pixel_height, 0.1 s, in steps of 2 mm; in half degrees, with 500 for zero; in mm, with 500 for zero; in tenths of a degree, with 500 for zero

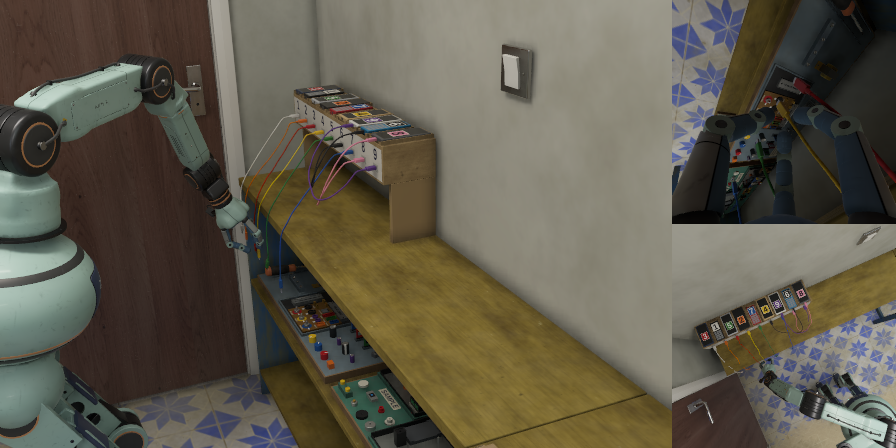R -266 807 1895, 42 89 17, 84 -46 29, 25, tips 0 -20 147, 18 10 147, -17 10 147. Base. Camera 1460, -2 37 93, 100 5 0

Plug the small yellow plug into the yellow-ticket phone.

R256243324500500500501t500500499i500500500m500500500
